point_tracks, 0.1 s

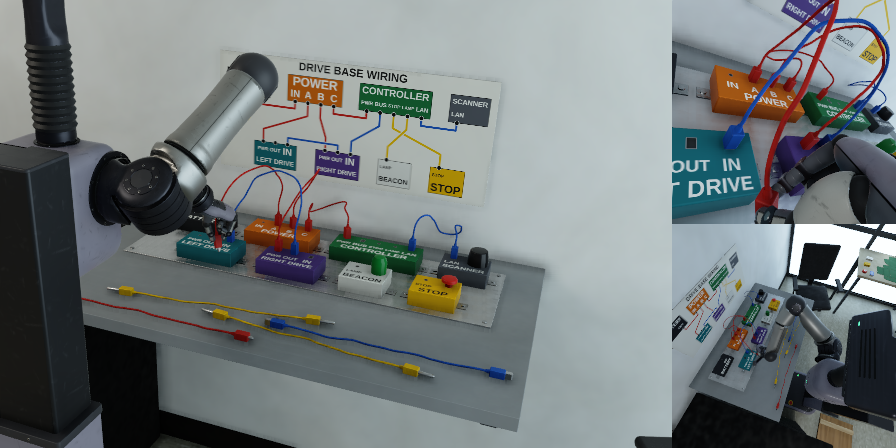R -260 28 1593, -16 80 57, 91 -11 40, 3, tips 12 28 104, 13 49 105, 5 38 53, -8 36 47. Base. Camera 735, 5 -92 -38
0: (221.2, 190.8, 1.524)
1: (212.1, 236.5, 1.588)
2: (222.4, 235.3, 1.598)
3: (0.012, 0.028, 0.104)
4: (0.013, 0.049, 0.105)
5: (0.005, 0.038, 0.053)
6: (-0.008, 0.036, 0.047)
base: (0.000, 0.000, 0.000)

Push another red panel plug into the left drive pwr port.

0: (210.0, 190.4, 1.537)
1: (197.8, 224.2, 1.624)
2: (206.5, 223.2, 1.632)
3: (0.015, 0.052, 0.093)
4: (0.018, 0.025, 0.093)
